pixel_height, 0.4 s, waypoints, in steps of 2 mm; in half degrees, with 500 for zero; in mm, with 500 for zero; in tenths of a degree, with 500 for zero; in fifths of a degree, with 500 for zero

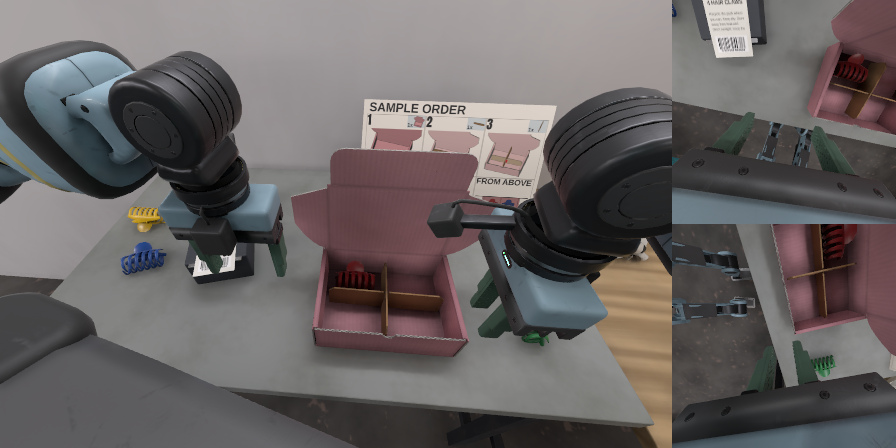R 177 302 145, 0 100 1, 8 -1 100, 25. L -119 300 215, 1 100 1, 100 -1 -7, 80. Base. Head 19 46. Camera 1340, 0 72 70, 100 0 0

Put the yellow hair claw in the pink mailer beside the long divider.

R526318517500500500500 L243257508500500500522
